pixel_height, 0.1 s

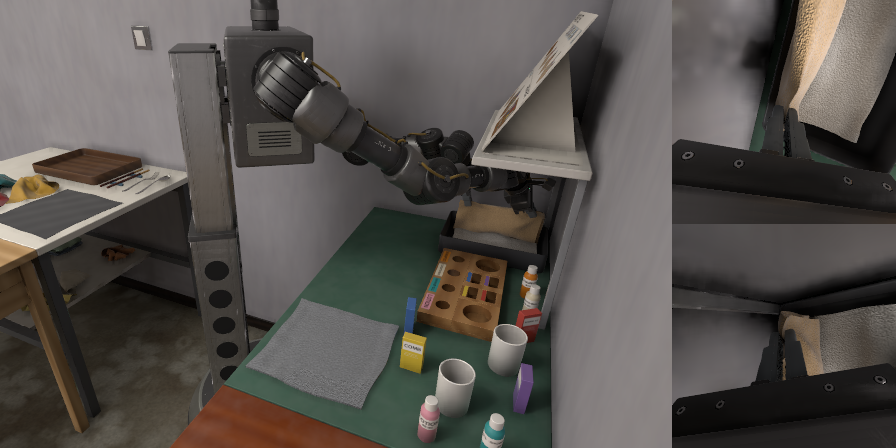R 585 547 1166, 59 75 29, -23 50 -84, 5. L 416 546 1240, 35 90 26, -32 38 -87, 4. Base. Camera 668, 1 45 89, 100 -1 0

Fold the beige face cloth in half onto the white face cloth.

R531214115492502503501 L466203116497501502496 B500500500
